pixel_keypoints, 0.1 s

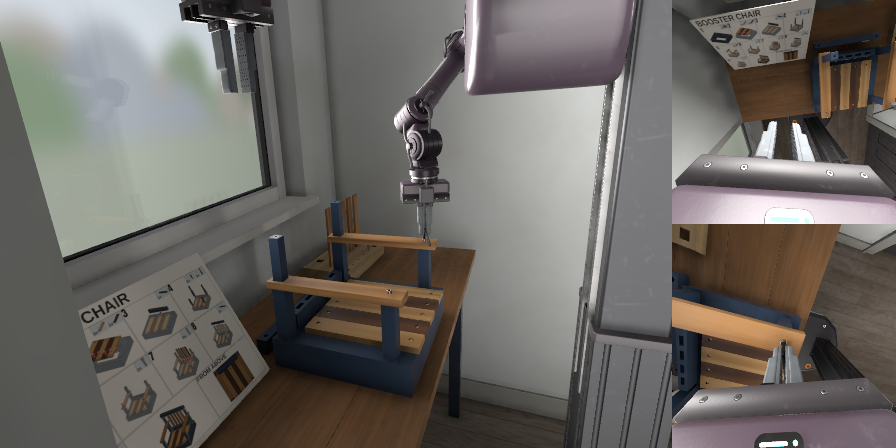R 220 13 979, 7 96 28, 100 -5 -8, 4. L -129 -186 524, 7 96 29, 61 -27 74, 20. Base. Camera 546, -7 -96 -29

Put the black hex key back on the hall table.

R586435506583507499590506500 L389142500414290500390290500 B500500500
